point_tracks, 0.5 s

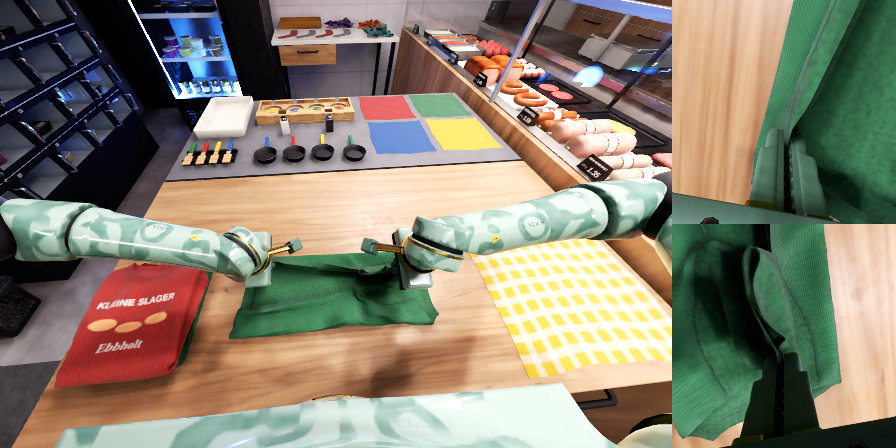R 140 99 513, -2 35 94, -7 -94 35, 3. L -168 98 570, -3 23 97, 7 97 -23, 3. Base. Head -4 52. Camera 1351, 0 -62 -78
0: (414.2, 254.8, 0.400)
1: (396.7, 271.1, 0.509)
2: (395.1, 261.1, 0.517)
10: (254.2, 257.6, 0.454)
11: (269.2, 265.9, 0.568)
12: (269.2, 256.7, 0.573)
base: (0.000, 0.000, 0.000)
head: (-0.071, 0.901)

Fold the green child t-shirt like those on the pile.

0: (412.6, 275.2, 0.414)
1: (395.3, 284.4, 0.525)
2: (394.0, 275.7, 0.531)
10: (254.7, 266.8, 0.456)
11: (269.8, 269.9, 0.573)
12: (269.6, 261.5, 0.576)
